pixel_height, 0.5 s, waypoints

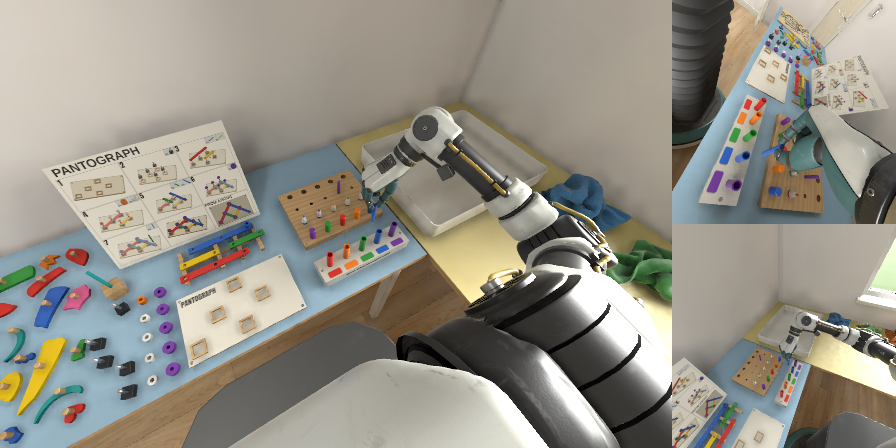R 107 518 424, 0 100 1, -96 0 -29, 0, tips 15 38 125, 16 58 126, 7 44 66, -10 42 59, -22 41 54. Base. Head -29 54. Camera 702, 1 82 57, 100 -1 0

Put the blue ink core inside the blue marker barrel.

R382211178499489500501t501507498i501493498m500500501r500500500l501500500 B500500500 E500500
